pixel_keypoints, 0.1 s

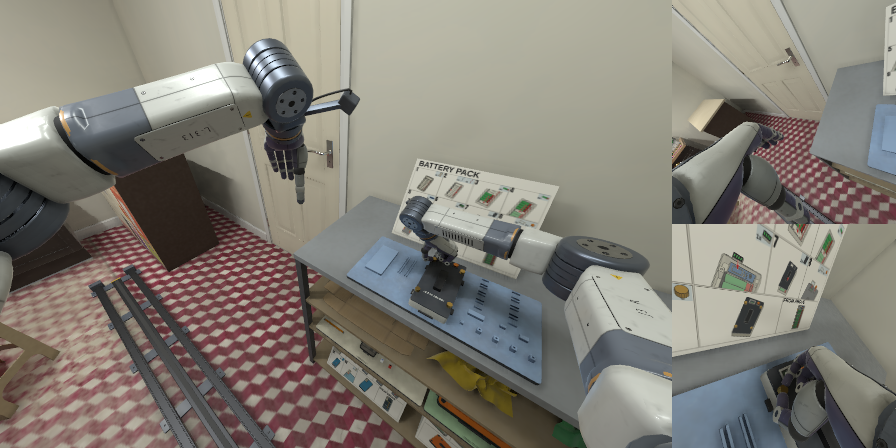R 317 121 721, -1 81 59, 100 1 1, 3, tips 17 33 107, 18 57 108, 6 45 63, -10 43 56, -22 41 51. L -83 -85 488, 0 81 58, 23 57 -79, 96, tips 15 12 123, 21 -106 124, 4 -106 125, -13 -107 122, -28 -104 102. Base. Camera 557, 0 -81 -58

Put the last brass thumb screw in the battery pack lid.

R607510504594554504598555501t502505498i501493496r500500500l501499501 L455354503464460502459425502
